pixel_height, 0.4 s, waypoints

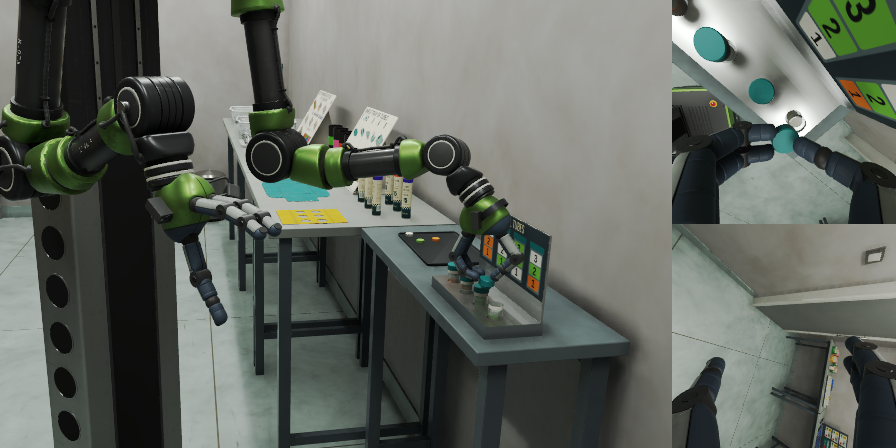R -106 254 730, 65 54 -54, 42 -84 -34, 126, tips 0 -75 146, 12 74 147, -12 74 147. L 280 395 1122, 9 99 -7, 79 -11 -60, 16, tips 0 17 129, 12 -16 131, -12 -16 131. Base. Camera 484, 1 26 97, 100 -3 0

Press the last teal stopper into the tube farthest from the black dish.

R238271230500500500500i500500500m500500500 L492289082499500499485t500487492i500510496m500509496 B500500500
